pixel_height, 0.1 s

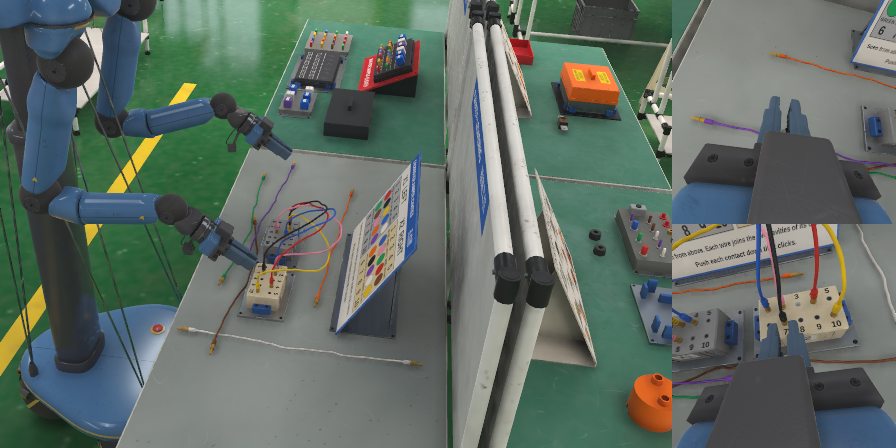R -144 1106 1452, 82 56 -9, -12 0 -99, 12. L -82 1061 1917, 81 58 -9, -11 0 -99, 12. Base. Camera 1189, 3 56 83, 100 -6 0

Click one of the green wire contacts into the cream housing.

R242255096501500502500 L285152128 B500500500
